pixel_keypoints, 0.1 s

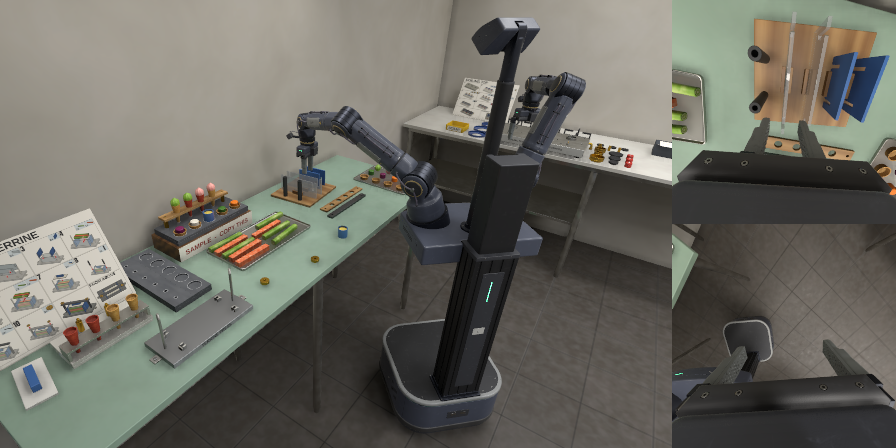R 842 -398 1872, -3 86 50, 98 -6 18, 110. L -130 -248 1883, -3 86 51, 47 -43 77, 40. Base. Camera 888, 3 -86 -50

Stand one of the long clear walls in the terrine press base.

R691328499671368499697367499 L470380499474414499467421499 B503494493
